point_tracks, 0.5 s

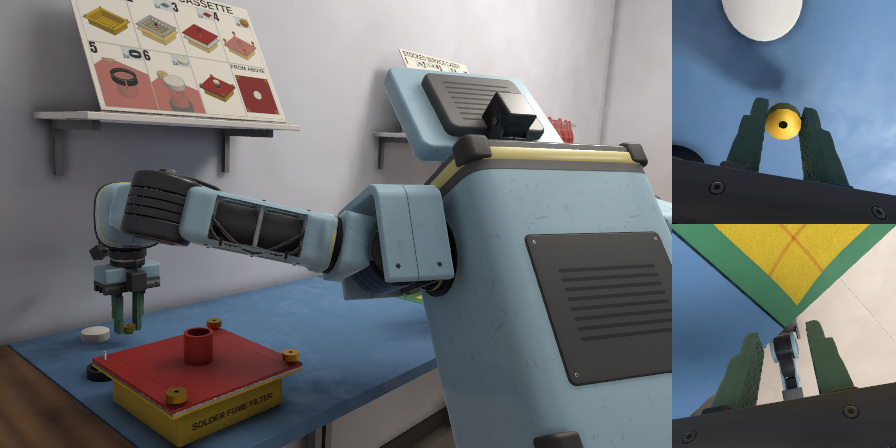R 386 142 1307, -3 99 15, 96 -1 26, 35. L -404 196 1074, -5 99 15, 68 -7 73, 26. Base. Camera 410, 4 -99 -15
0: (502.4, 232.9, 1.289)
1: (488.0, 283.4, 1.299)
2: (508.9, 282.5, 1.314)
10: (126.7, 263.7, 1.056)
11: (138.2, 321.6, 1.091)
12: (115.5, 326.6, 1.057)
base: (0.000, 0.000, 0.000)

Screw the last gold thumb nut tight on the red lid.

0: (502.4, 232.9, 1.289)
1: (488.0, 283.4, 1.299)
2: (508.9, 282.6, 1.314)
10: (124.0, 246.8, 1.017)
11: (134.5, 307.7, 1.050)
12: (113.9, 311.8, 1.020)
